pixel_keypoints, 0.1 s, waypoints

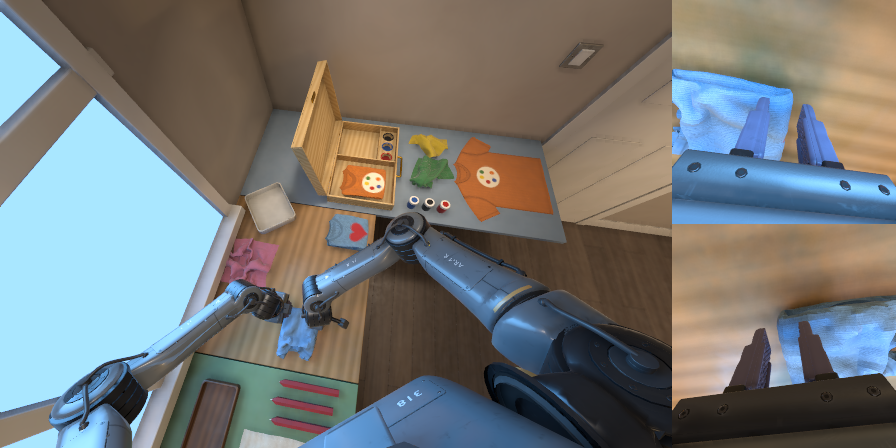R -68 332 829, -8 38 92, -17 91 -39, 32. L -188 317 836, 8 41 91, 17 -90 39, 32. Base. Head -25 67. Camera 951, 0 -40 -92

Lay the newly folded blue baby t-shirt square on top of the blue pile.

R481630518 L440621517 B500500499
